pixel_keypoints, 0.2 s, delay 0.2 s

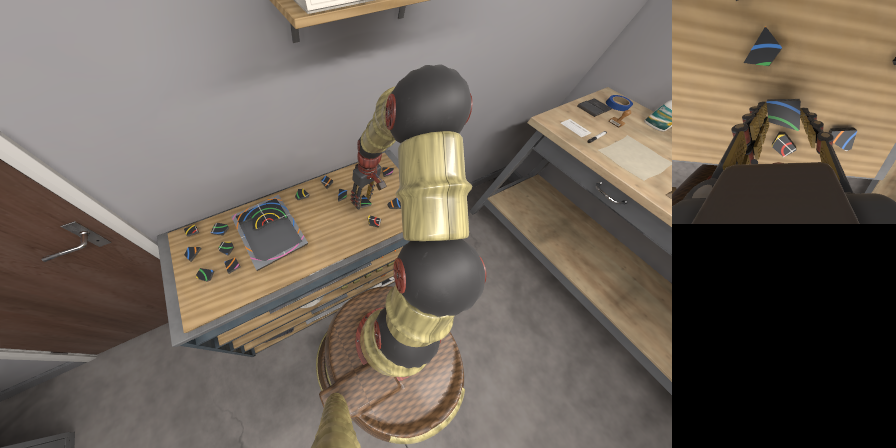R 107 -100 989, 0 51 86, 81 -50 30, 52. Base. Camera 870, 0 -51 -86

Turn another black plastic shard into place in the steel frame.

R495438476491476476500460481 B500500500
